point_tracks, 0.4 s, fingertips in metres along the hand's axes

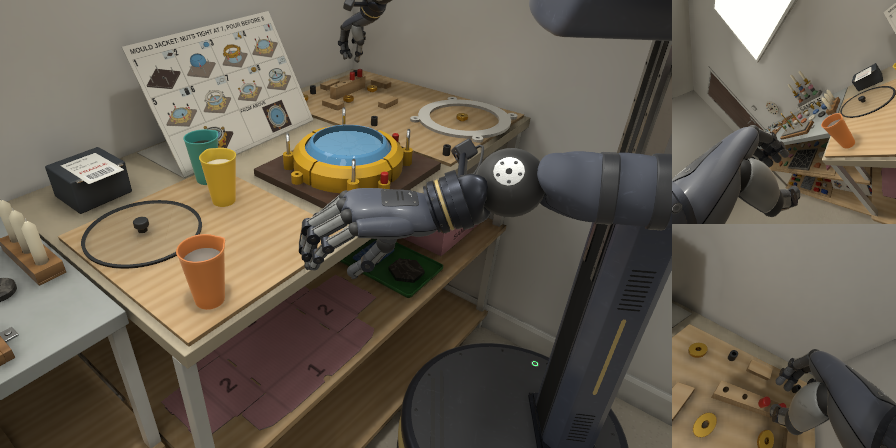R 47 -490 1573, 1 83 56, -62 -44 65, 26, tips 15 26 124, 24 67 125, 6 67 125, -10 40 66, -21 39 59. L -1 42 657, -50 71 50, 87 42 26, 44, tips 15 -18 124, 21 -76 125, 4 -77 125, -12 -77 121, -27 -78 109. Base. Camera 1396, -1 -83 -56
0: (351.7, 11.6, 1.506)
1: (356.4, 56.6, 1.558)
2: (346.2, 52.9, 1.588)
3 thumb: (0.015, 0.026, 0.124)
4 index: (0.024, 0.067, 0.125)
5 middle: (0.006, 0.067, 0.125)
6 ring: (-0.010, 0.040, 0.066)
7 little: (-0.021, 0.039, 0.059)
10: (387.7, 184.1, 0.597)
11: (356.4, 268.2, 0.665)
12: (311.0, 247.1, 0.648)
13 thumb: (0.015, -0.018, 0.124)
14 index: (0.021, -0.076, 0.125)
15 middle: (0.004, -0.077, 0.125)
16 ring: (-0.012, -0.077, 0.121)
17 little: (-0.027, -0.078, 0.109)
base: (0.000, 0.000, 0.000)

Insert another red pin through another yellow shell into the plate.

0: (351.8, 21.5, 1.521)
1: (356.4, 65.8, 1.573)
2: (346.3, 61.9, 1.603)
4 index: (0.024, 0.068, 0.126)
6 ring: (-0.010, 0.040, 0.065)
7 little: (-0.022, 0.039, 0.060)
10: (387.9, 184.3, 0.597)
11: (356.6, 268.4, 0.665)
12: (311.1, 247.3, 0.648)
17 little: (-0.027, -0.079, 0.109)
base: (0.000, 0.000, 0.001)
